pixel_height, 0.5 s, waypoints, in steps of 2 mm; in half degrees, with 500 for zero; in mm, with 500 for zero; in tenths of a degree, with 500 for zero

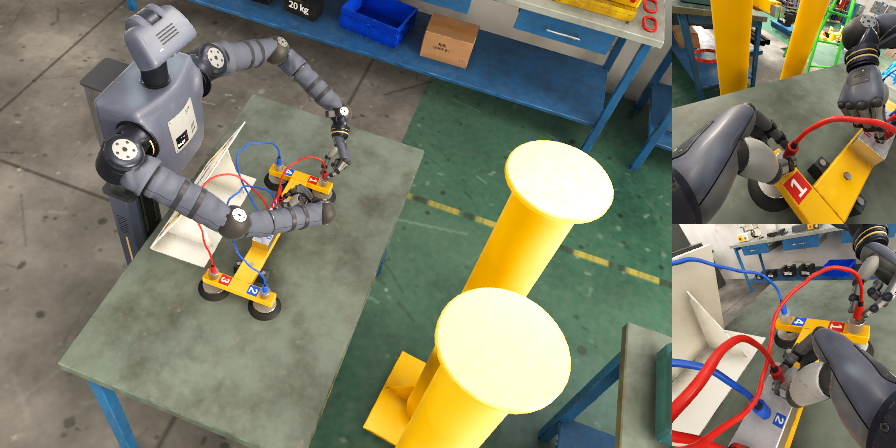R -12 1538 1311, -73 67 15, 21 0 98, 2, tips 14 34 124, 16 58 125, 7 45 63, -10 43 56, -22 42 51. L 132 1543 1454, -55 64 -54, -71 -1 71, 3, tips 16 -33 124, 16 -58 125, 7 -45 62, -10 -43 56, -22 -41 51. Base. Camera 2478, 8 78 62, 99 -11 0

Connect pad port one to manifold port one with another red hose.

R281201469499501500498t503522492i505479491m500500500r500500500l501499500 L325174465500500500497t501477491i504521491m500500500r500500500l500500500 B500500500
